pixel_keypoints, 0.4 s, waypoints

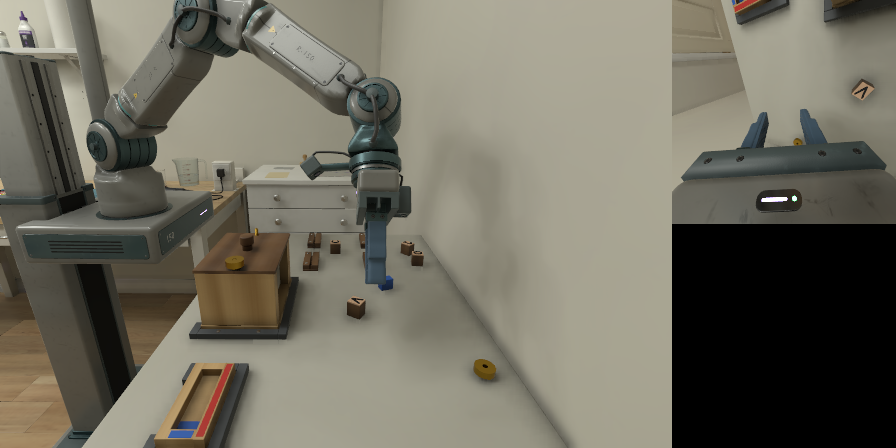R 49 64 414, -2 98 -18, 3 18 98, 46. Base. Camera 316, 1 -95 -32

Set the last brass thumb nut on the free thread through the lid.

R555459513597586516549599469 B500500500
